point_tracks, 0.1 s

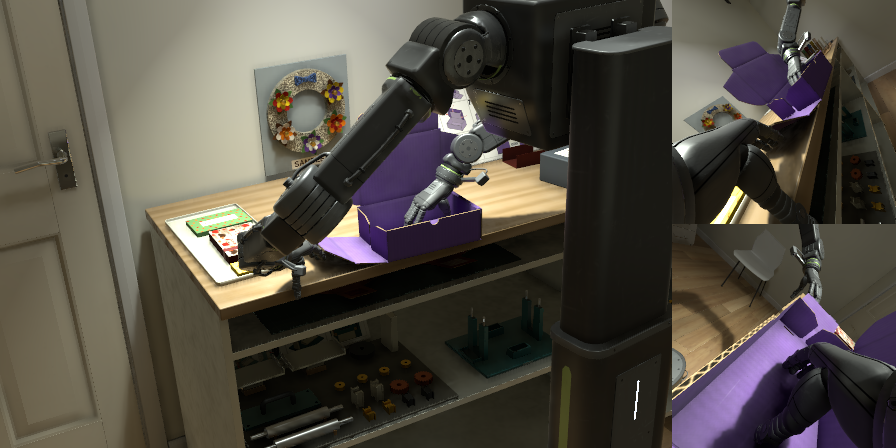R 214 18 1796, 5 92 40, -91 20 -35, 75, tips 13 -5 104, 18 83 105, 3 83 105, -10 83 102, -23 83 89. L -52 104 1637, 25 69 68, -41 71 -57, 81, tips 13 18 99, 18 -89 104, 3 -89 105, -10 -90 102, -24 -85 87. Base. Camera 1597, -7 -92 -40
0: (430.4, 180.7, 1.749)
1: (448.5, 226.6, 1.813)
2: (411.6, 235.1, 1.779)
3: (0.013, -0.005, 0.104)
4: (0.018, 0.083, 0.105)
5: (0.003, 0.083, 0.105)
6: (-0.010, 0.083, 0.102)
7: (-0.023, 0.083, 0.089)
10: (292.9, 233.5, 1.556)
11: (298.6, 292.2, 1.608)
12: (319.9, 255.6, 1.666)
13: (0.013, 0.018, 0.099)
14: (0.018, -0.089, 0.104)
15: (0.003, -0.089, 0.105)
16: (-0.010, -0.090, 0.102)
17: (-0.024, -0.085, 0.087)
base: (0.000, 0.000, 0.000)

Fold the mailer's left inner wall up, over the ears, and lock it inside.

0: (430.4, 183.5, 1.751)
1: (449.3, 228.8, 1.814)
2: (413.5, 238.0, 1.782)
3: (0.013, -0.005, 0.105)
4: (0.017, 0.084, 0.105)
5: (0.004, 0.078, 0.107)
7: (-0.023, 0.084, 0.088)
10: (298.5, 213.3, 1.555)
11: (302.0, 274.2, 1.601)
12: (325.3, 241.1, 1.660)
13: (0.013, 0.011, 0.103)
14: (0.018, -0.080, 0.105)
15: (0.003, -0.078, 0.106)
16: (-0.010, -0.078, 0.102)
17: (-0.024, -0.082, 0.089)
